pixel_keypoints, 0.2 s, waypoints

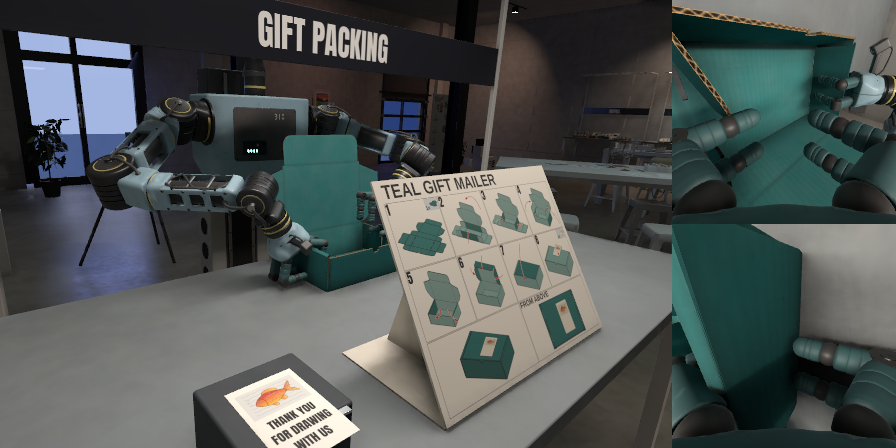R -59 111 900, 39 75 53, -68 62 -38, 19, tips 19 -21 107, 19 15 104, -19 15 104, -19 -20 108. L 75 14 979, -57 78 -25, -53 -58 -61, 39, tips 19 27 112, 19 -27 112, -19 -27 111, -19 27 111. Base. Camera 349, 3 -97 -26

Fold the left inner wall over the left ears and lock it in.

R446518503477571502466587504t500501500i500500503m500500503r500503499 L558450499525496497538521501t500499500i500499500m500495500r500500500 B500500500
